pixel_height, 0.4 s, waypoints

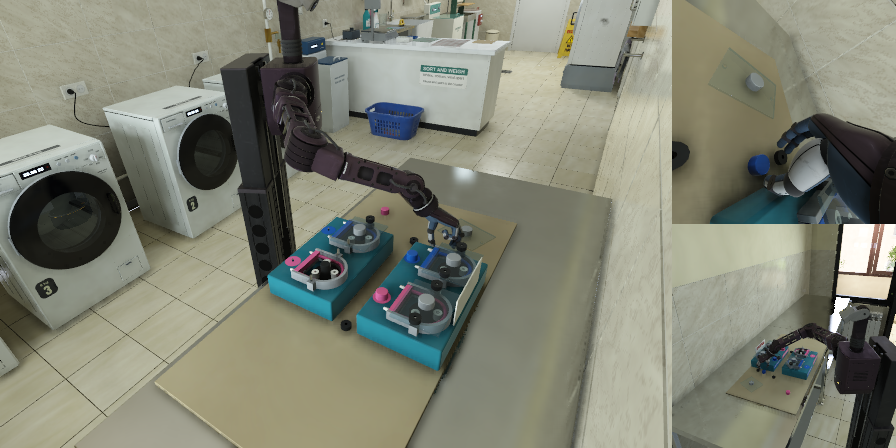R 255 629 847, 2 98 -21, 99 0 11, 38, tips 13 14 105, 20 64 105, 5 65 105, -8 34 55, -18 33 50. Base. Camera 691, -2 55 84, 100 5 0

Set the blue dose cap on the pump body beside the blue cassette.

R441252034499499500493t500506500i500495500m500495500r500500499l500500499 B500500500
